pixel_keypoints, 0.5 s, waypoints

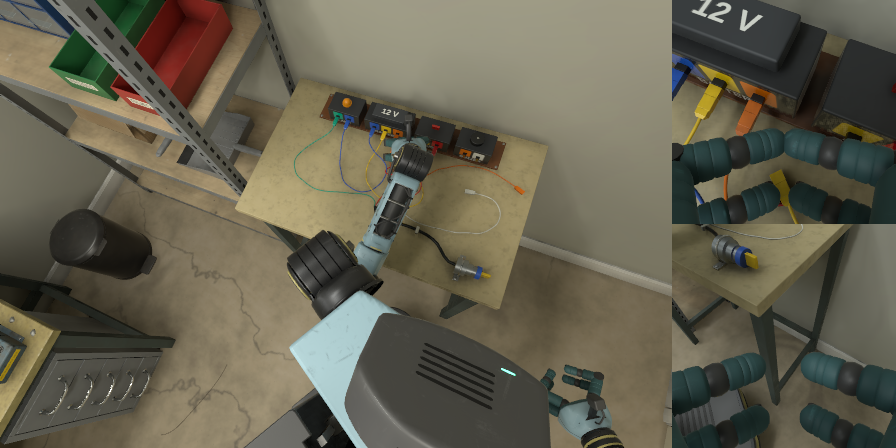R 450 300 799, -10 -58 81, 97 -25 -5, 18, tips 19 -17 109, 19 17 109, -19 17 109, -19 -17 109. L 187 -209 1040, 10 -35 93, 99 -4 -12, 0, tips 19 6 109, 19 -6 109, -19 -10 108, -19 11 108. Base. Camera 983, -13 -30 -94

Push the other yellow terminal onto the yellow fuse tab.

R752802500t500500500i500500500m500499500r500500500 L573422525576385503561387505t500512500i500486500m500493501r500506501 B500500500
